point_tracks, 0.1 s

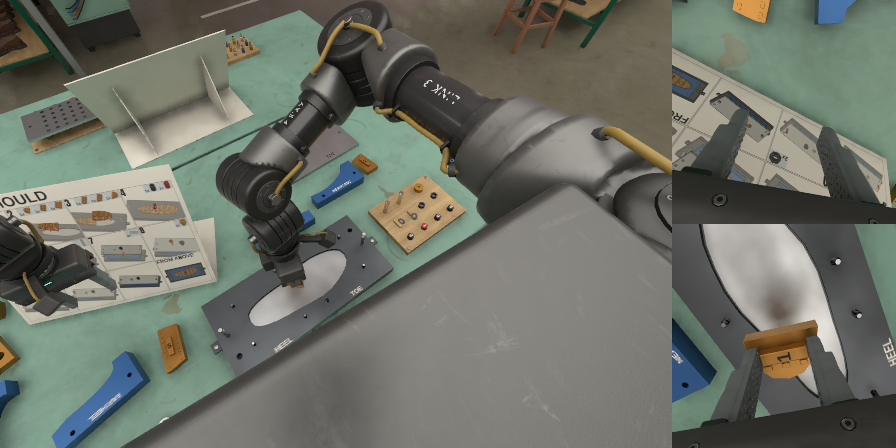R -96 105 656, 1 51 86, 36 80 -48, 39. L -473 132 584, 0 51 86, -86 43 -26, 60. Base. Head -31 59. Camera 1516, 0 -51 -86
0: (281.7, 246.6, 0.553)
1: (286.6, 259.6, 0.670)
2: (294.5, 283.6, 0.641)
10: (37.2, 267.7, 0.481)
11: (67.0, 302.2, 0.574)
12: (111.7, 281.6, 0.595)
base: (0.000, 0.000, 0.000)
head: (-0.536, 1.032)

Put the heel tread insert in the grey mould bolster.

0: (258.4, 270.8, 0.537)
1: (266.0, 282.7, 0.651)
2: (275.9, 302.2, 0.629)
10: (37.4, 267.7, 0.481)
11: (67.1, 302.2, 0.574)
12: (111.8, 281.6, 0.595)
